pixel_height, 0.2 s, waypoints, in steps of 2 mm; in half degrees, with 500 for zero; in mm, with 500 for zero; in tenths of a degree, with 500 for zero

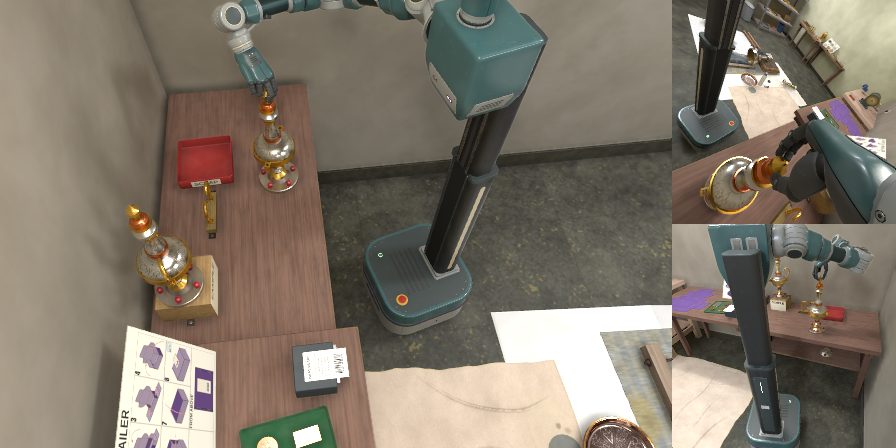R -201 1036 1065, 0 100 0, 63 0 -78, 22, tips 15 26 124, 24 63 125, 7 63 125, -10 40 63, -21 40 57. Base. Camera 2165, 0 86 52, 100 0 0

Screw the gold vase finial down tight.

R264092564500525501485t502521493i498490497m499490495r500500498l500500498 B500500500
